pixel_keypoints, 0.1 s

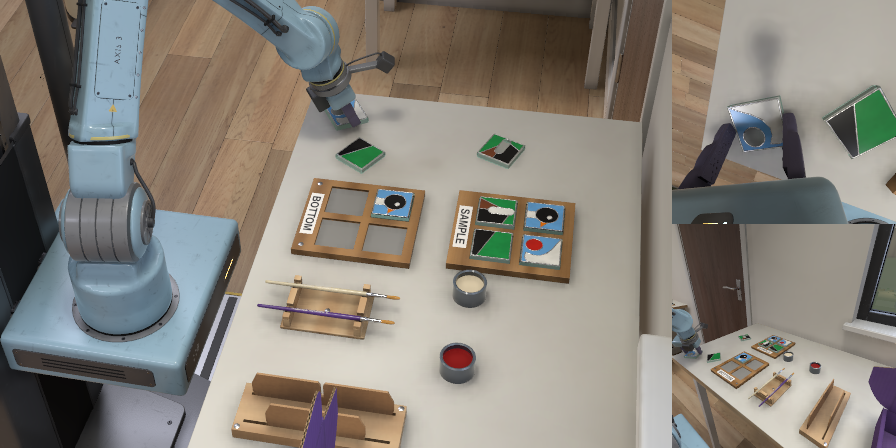R 27 -178 1867, 37 56 74, 36 65 -67, 57. Camera 1193, -3 -72 -70

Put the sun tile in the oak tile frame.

R488261497508316495523352498
